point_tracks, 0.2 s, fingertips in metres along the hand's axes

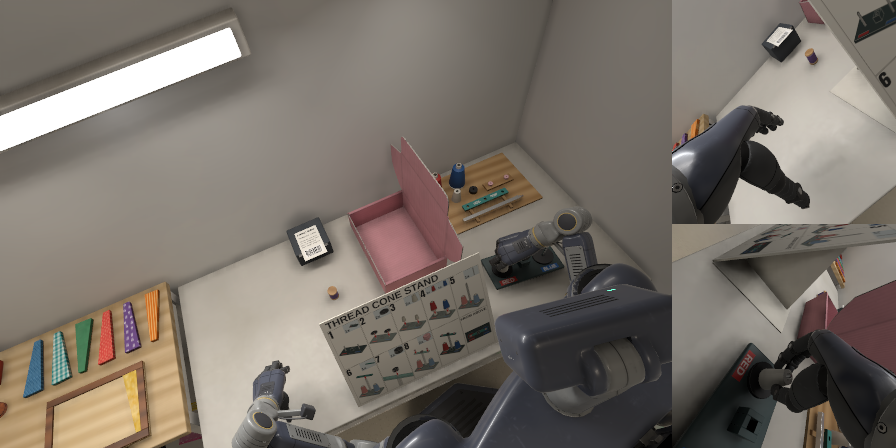R 487 111 1153, 7 33 94, -94 34 -5, 17, tips 15 29 124, 24 62 125, 6 61 125, -10 42 56, -22 42 51. L -124 422 998, 18 55 82, 16 81 -57, 96, tips 15 12 123, 21 -106 124, 4 -106 125, -13 -107 122, -28 -104 102. Base. Camera 1151, -18 -55 -82
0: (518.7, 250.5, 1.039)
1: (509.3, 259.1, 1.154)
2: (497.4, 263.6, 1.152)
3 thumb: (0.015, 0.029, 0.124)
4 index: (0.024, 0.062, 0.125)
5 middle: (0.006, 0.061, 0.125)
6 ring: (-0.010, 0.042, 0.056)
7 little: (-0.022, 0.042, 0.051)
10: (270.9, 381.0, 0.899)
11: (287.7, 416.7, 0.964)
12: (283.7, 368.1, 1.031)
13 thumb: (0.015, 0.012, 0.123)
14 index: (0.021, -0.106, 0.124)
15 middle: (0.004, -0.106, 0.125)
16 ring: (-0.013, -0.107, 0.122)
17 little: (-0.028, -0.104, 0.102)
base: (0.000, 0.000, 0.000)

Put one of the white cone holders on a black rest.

0: (518.4, 251.1, 1.043)
1: (509.0, 259.7, 1.157)
2: (497.4, 264.1, 1.155)
3 thumb: (0.015, 0.028, 0.124)
4 index: (0.024, 0.063, 0.125)
5 middle: (0.006, 0.062, 0.125)
6 ring: (-0.010, 0.043, 0.056)
7 little: (-0.021, 0.041, 0.052)
10: (271.0, 380.9, 0.899)
11: (287.7, 416.6, 0.965)
12: (283.7, 368.0, 1.031)
